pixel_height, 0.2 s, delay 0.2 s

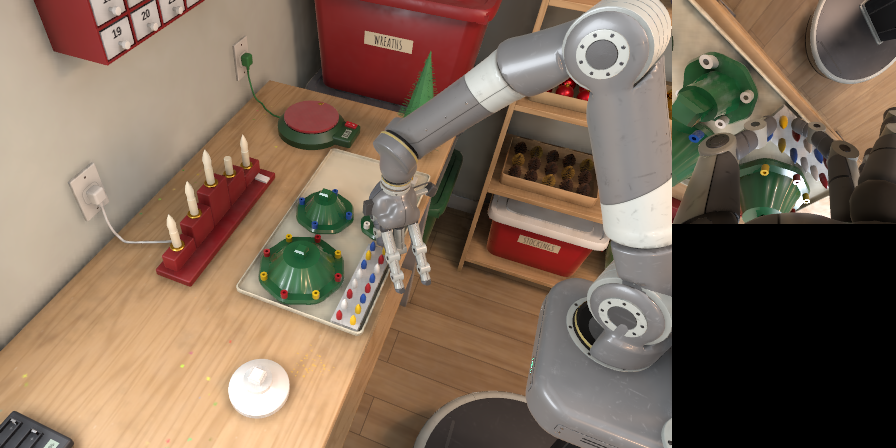R 139 851 764, 0 100 0, 37 0 -93, 19, tips 0 -22 175, 30 125 157, 0 20 178, -30 124 157. Camera 896, 2 72 70, 100 -3 0

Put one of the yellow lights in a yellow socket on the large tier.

R385245042500500500499t500500500i500500500m500500500r500500499
